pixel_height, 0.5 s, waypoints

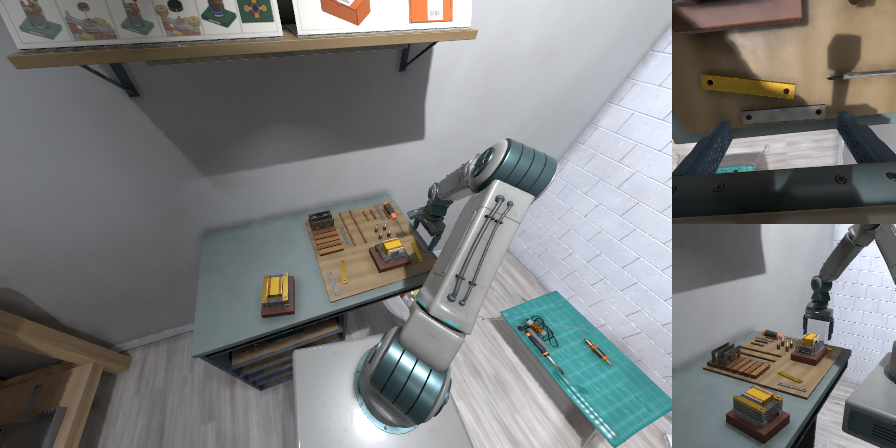R 347 697 574, 0 100 0, -29 0 96, 104. Base. Camera 748, 0 73 68, 100 0 0

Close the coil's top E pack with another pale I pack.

R419240024 B500500500
